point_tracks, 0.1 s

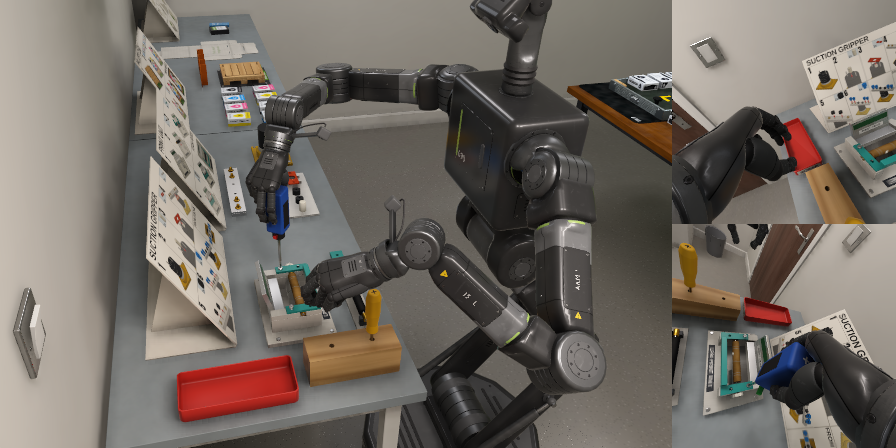R -135 -25 1370, 1 84 55, -36 51 -78, 36, tips 15 21 124, 24 71 125, 6 71 125, -10 43 56, -22 42 51. L -19 131 1108, -28 60 75, 95 6 32, 26, tips 15 -26 125, 24 -67 125, 6 -67 125, -10 -40 66, -22 -39 60. Base. Camera 964, 2 -83 -55
0: (270.7, 163.7, 1.305)
1: (279.6, 205.6, 1.392)
2: (268.6, 218.0, 1.348)
3: (0.015, 0.021, 0.124)
4: (0.024, 0.071, 0.125)
5: (0.006, 0.071, 0.125)
6: (-0.010, 0.043, 0.056)
7: (-0.022, 0.042, 0.051)
10: (344.3, 258.4, 1.018)
11: (336.7, 295.7, 1.115)
12: (312.2, 295.3, 1.100)
13: (0.015, -0.026, 0.125)
14: (0.024, -0.067, 0.125)
15: (0.006, -0.067, 0.125)
16: (-0.010, -0.040, 0.066)
17: (-0.022, -0.039, 0.060)
base: (0.000, 0.000, 0.000)

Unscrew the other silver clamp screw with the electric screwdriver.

0: (271.4, 166.3, 1.309)
1: (279.1, 209.3, 1.390)
2: (271.1, 218.5, 1.359)
3: (0.019, 0.059, 0.109)
4: (0.022, 0.050, 0.119)
5: (0.005, 0.052, 0.118)
7: (-0.021, 0.041, 0.051)
10: (344.3, 258.4, 1.018)
11: (336.8, 295.7, 1.115)
12: (312.3, 295.3, 1.101)
14: (0.024, -0.068, 0.125)
15: (0.006, -0.068, 0.126)
17: (-0.021, -0.039, 0.059)
